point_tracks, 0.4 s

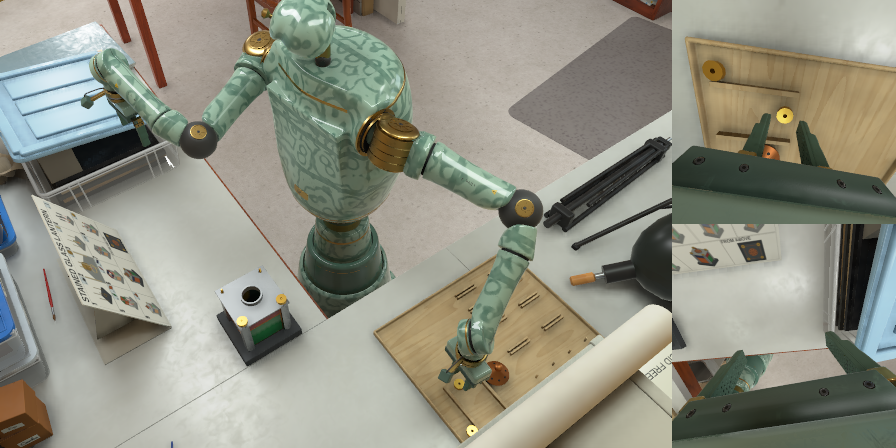R -558 -258 1554, 2 64 77, -66 -57 49, 110. L 307 375 1366, 3 64 77, -47 -67 57, 37. Base. Camera 2142, -2 -64 -77
0: (119.9, 94.8, 1.461)
1: (145.4, 141.6, 1.522)
2: (122.6, 118.7, 1.585)
10: (468.5, 354.3, 1.274)
11: (453.8, 367.3, 1.383)
12: (467.9, 386.7, 1.350)
base: (0.000, 0.000, 0.000)

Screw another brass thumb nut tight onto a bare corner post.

0: (119.7, 94.8, 1.461)
1: (145.3, 141.6, 1.522)
2: (122.5, 118.8, 1.585)
10: (465.7, 360.4, 1.300)
11: (451.4, 372.8, 1.409)
12: (465.4, 391.8, 1.376)
